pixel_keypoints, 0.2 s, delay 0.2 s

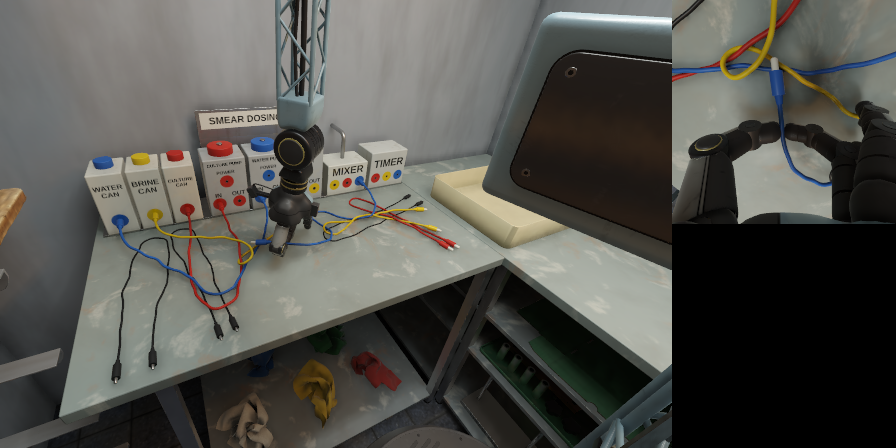R -131 55 794, -21 77 60, 21 -56 80, 2, tips 0 -15 158, 30 101 174, 0 9 160, -30 108 170. Camera 1332, 7 -82 -56

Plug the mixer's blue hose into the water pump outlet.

R470486481462544490465539482t500504498i500494503m500493497r500492505
